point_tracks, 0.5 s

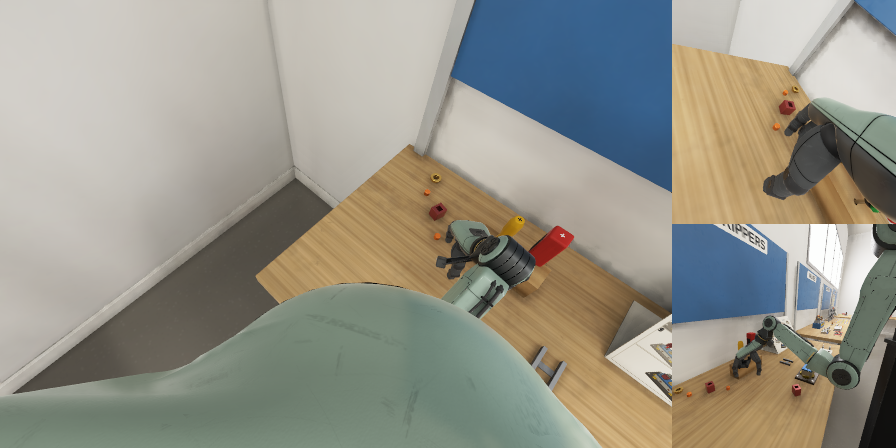R 292 81 837, -1 53 85, 13 -84 53, 55, tips 20 6 149, 20 109 150, 8 52 89, -13 49 79. Base. Camera 838, 0 -51 -86
0: (466.3, 230.7, 0.736)
1: (450.7, 268.3, 0.817)
2: (449.1, 242.2, 0.857)
3: (0.020, 0.006, 0.149)
4: (0.020, 0.109, 0.150)
5: (0.008, 0.052, 0.089)
6: (-0.013, 0.049, 0.079)
base: (0.000, 0.000, 0.000)

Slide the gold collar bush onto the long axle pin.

0: (457.4, 176.6, 0.812)
1: (444.7, 213.1, 0.899)
2: (442.9, 197.2, 0.928)
3: (0.021, 0.020, 0.133)
4: (0.021, 0.094, 0.137)
5: (0.008, 0.053, 0.089)
6: (-0.014, 0.049, 0.079)
